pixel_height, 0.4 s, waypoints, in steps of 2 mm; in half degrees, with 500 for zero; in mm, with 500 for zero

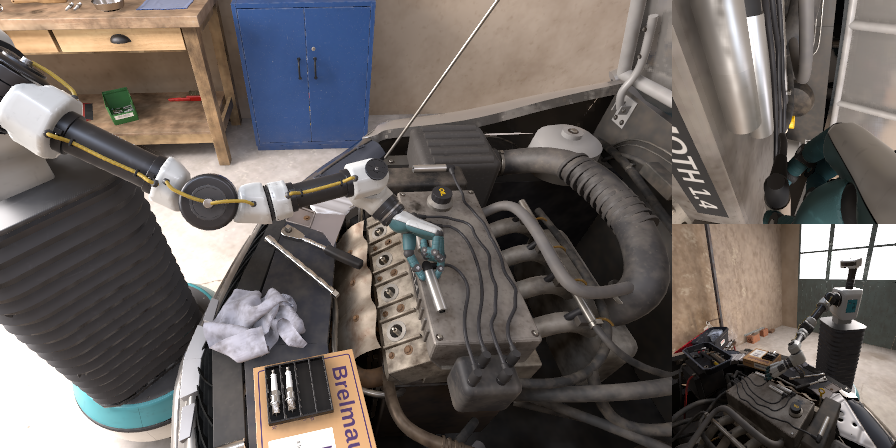R 191 621 469, 13 62 -78, 99 -13 6, 5, tips 15 33 124, 18 63 125, 6 44 65, -10 41 58, -22 41 52. Camera 1454, 0 71 70, 100 0 0

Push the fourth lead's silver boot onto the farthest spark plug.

R419271424518511475495t504527489i502473488m500500498r499501498l500501498
